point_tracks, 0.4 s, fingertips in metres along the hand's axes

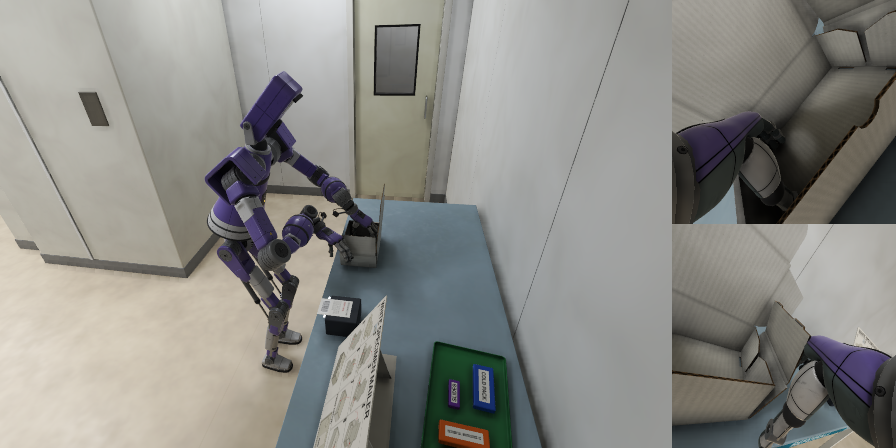R 20 135 1507, 30 90 31, 69 2 -73, 96, tips 15 -12 123, 21 104 125, 4 106 126, -12 107 122. L 135 58 1713, 11 77 63, -89 -20 40, 82, tips 15 1 124, 22 -97 125, 4 -94 125, -13 -94 121. Base. Camera 995, -4 -84 -54
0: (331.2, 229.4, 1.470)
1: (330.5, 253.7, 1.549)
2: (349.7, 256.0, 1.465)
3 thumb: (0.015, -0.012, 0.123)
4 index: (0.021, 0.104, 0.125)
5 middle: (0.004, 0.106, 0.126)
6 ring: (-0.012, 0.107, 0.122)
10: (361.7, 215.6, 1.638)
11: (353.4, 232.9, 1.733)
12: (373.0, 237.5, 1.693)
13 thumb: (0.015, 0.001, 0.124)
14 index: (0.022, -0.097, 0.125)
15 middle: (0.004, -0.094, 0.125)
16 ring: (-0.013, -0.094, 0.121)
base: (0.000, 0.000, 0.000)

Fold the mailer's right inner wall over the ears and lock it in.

0: (337.6, 225.9, 1.474)
1: (337.3, 251.1, 1.549)
2: (359.1, 249.8, 1.477)
3 thumb: (0.015, -0.012, 0.124)
4 index: (0.021, 0.106, 0.124)
5 middle: (0.004, 0.107, 0.126)
10: (361.5, 218.1, 1.647)
11: (354.8, 235.5, 1.740)
12: (371.4, 239.3, 1.706)
13 thumb: (0.020, -0.012, 0.125)
14 index: (0.021, -0.094, 0.126)
